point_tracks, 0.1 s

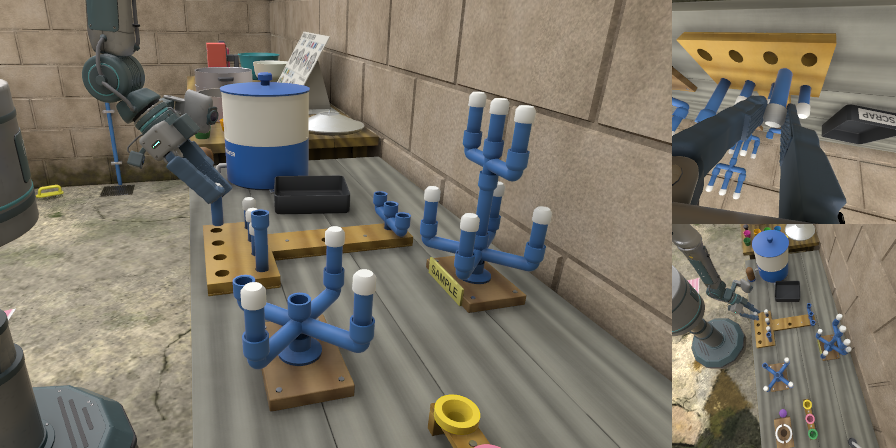R -205 -61 865, 63 72 28, 4 -40 92, 22. Camera 401, 2 -92 -40
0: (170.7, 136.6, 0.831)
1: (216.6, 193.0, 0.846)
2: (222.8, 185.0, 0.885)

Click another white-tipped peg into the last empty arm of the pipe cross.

0: (172.1, 132.1, 0.784)
1: (221.1, 190.7, 0.805)
2: (224.9, 186.6, 0.823)
